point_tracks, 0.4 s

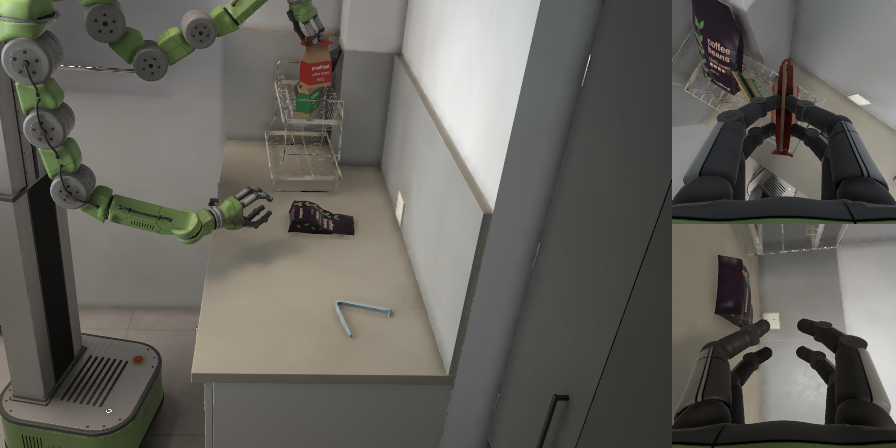R -208 -58 2012, 76 -26 59, 11 -85 -51, 30, tips 18 -23 147, 18 23 147, -18 23 146, -18 -23 146. L -70 -588 2207, 32 63 71, 61 43 -66, 0, tips 19 7 145, 18 -9 147, -18 -15 145, -18 14 144. Base. Camera 1086, 9 -87 -49
0: (228.3, 213.6, 1.941)
1: (263.0, 210.4, 2.025)
2: (263.9, 195.6, 1.999)
3: (0.018, -0.023, 0.147)
4: (0.018, 0.023, 0.147)
5: (-0.018, 0.023, 0.146)
6: (-0.018, -0.023, 0.146)
10: (299.7, 6.8, 2.122)
11: (315.1, 39.5, 2.200)
12: (311.3, 37.8, 2.213)
13: (0.019, 0.007, 0.145)
14: (0.018, -0.009, 0.147)
15: (-0.018, -0.015, 0.145)
16: (-0.018, 0.014, 0.144)
base: (0.000, 0.000, 0.000)

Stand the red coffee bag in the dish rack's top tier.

0: (228.3, 213.6, 1.941)
1: (263.0, 210.5, 2.025)
2: (263.9, 195.5, 1.999)
4: (0.018, 0.023, 0.146)
5: (-0.018, 0.022, 0.146)
10: (299.1, 21.0, 2.141)
11: (314.1, 52.9, 2.220)
12: (310.4, 51.2, 2.233)
13: (0.019, 0.003, 0.144)
14: (0.018, -0.008, 0.147)
15: (-0.018, 0.000, 0.140)
16: (-0.018, 0.001, 0.139)
